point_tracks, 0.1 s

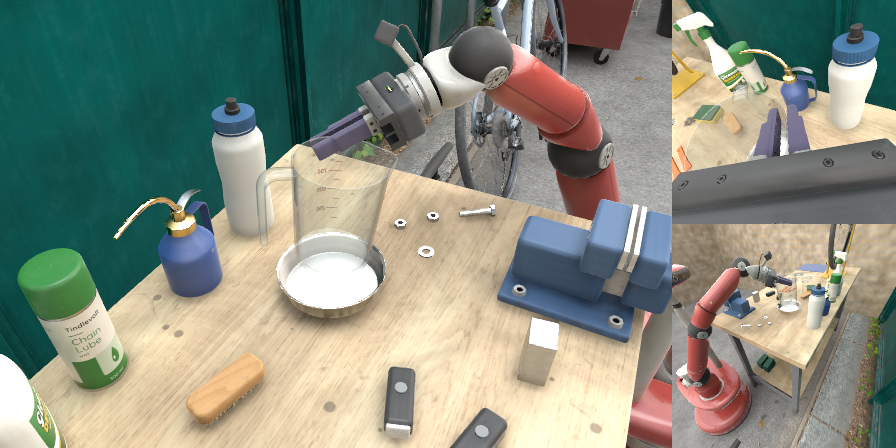R -17 -99 687, -88 47 9, -21 -56 80, 10. Camera 1454, -4 -77 -63
0: (405.4, 98.9, 0.676)
1: (323.6, 150.2, 0.675)
2: (319.1, 139.9, 0.699)

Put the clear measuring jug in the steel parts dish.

0: (403.1, 103.3, 0.677)
1: (321.1, 153.5, 0.680)
2: (318.1, 146.3, 0.697)
